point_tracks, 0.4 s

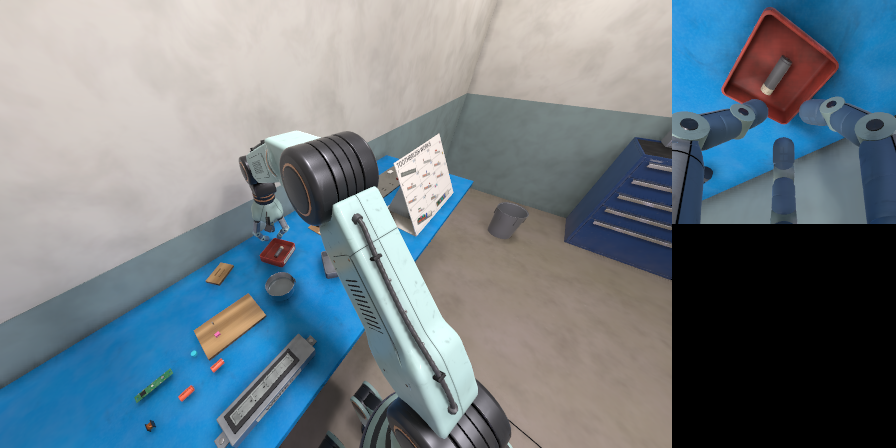R -213 33 753, -5 71 71, -97 -21 14, 29, tips 0 -23 147, 19 11 146, -19 11 146. Base. Camera 610, 0 -77 -64
0: (265.5, 205.6, 0.668)
1: (278.2, 234.3, 0.749)
2: (264.8, 231.2, 0.756)
3: (0.000, -0.023, 0.147)
4: (0.019, 0.011, 0.146)
5: (-0.019, 0.011, 0.146)
base: (0.000, 0.000, 0.000)

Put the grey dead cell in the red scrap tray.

0: (273.3, 205.5, 0.612)
1: (279.8, 229.1, 0.714)
2: (265.4, 223.3, 0.711)
3: (0.000, -0.022, 0.147)
5: (-0.020, 0.011, 0.147)
